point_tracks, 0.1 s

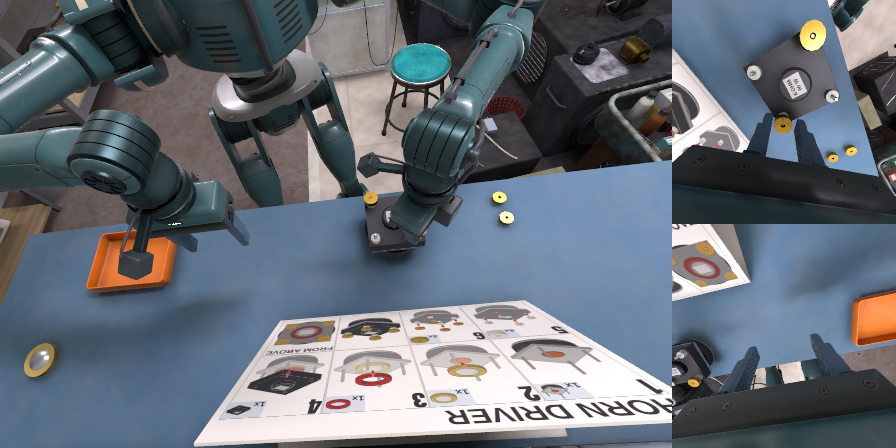R -179 24 491, 12 43 89, -99 12 7, 72. L 137 6 535, 13 45 88, 62 -74 28, 31. Base. Camera 587, -13 -44 -89
0: (170.4, 199.3, 0.383)
1: (245.5, 235.4, 0.487)
2: (186.7, 242.6, 0.494)
10: (427.1, 187.0, 0.429)
11: (426.7, 215.4, 0.542)
12: (409.8, 238.4, 0.528)
base: (0.000, 0.000, 0.000)

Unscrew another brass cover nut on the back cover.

0: (170.0, 199.1, 0.383)
1: (245.2, 235.3, 0.487)
2: (186.4, 242.5, 0.494)
10: (427.4, 186.9, 0.429)
11: (432.4, 220.7, 0.537)
12: (404.3, 232.8, 0.534)
